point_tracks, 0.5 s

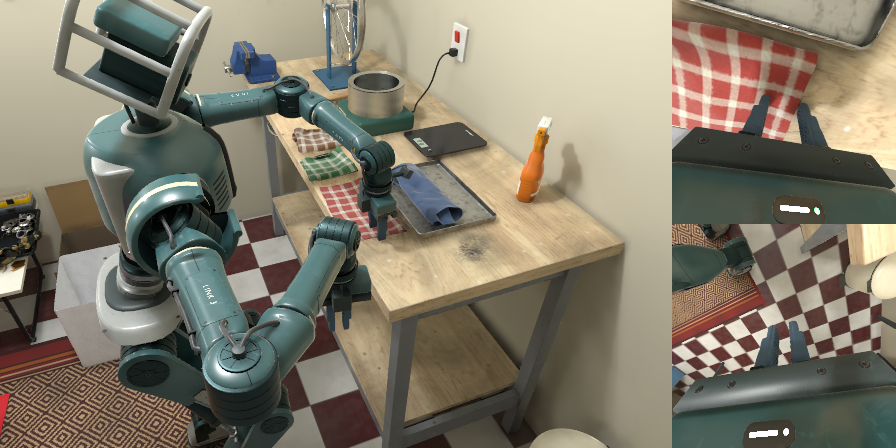R 5 187 946, 1 79 61, 99 -11 13, 16. L 101 12 1218, 6 74 67, 35 61 -71, 40. Base. Camera 1647, -1 -79 -61
0: (337.2, 275.3, 0.873)
1: (328.4, 322.8, 0.944)
2: (346.9, 320.3, 0.948)
10: (376.5, 189.1, 1.139)
11: (381.5, 235.7, 1.197)
12: (371.6, 220.5, 1.240)
base: (0.000, 0.000, 0.000)

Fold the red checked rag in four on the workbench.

0: (337.3, 275.4, 0.873)
1: (328.5, 322.9, 0.944)
2: (347.1, 320.3, 0.948)
10: (376.3, 189.6, 1.139)
11: (380.3, 234.4, 1.202)
12: (372.7, 222.8, 1.235)
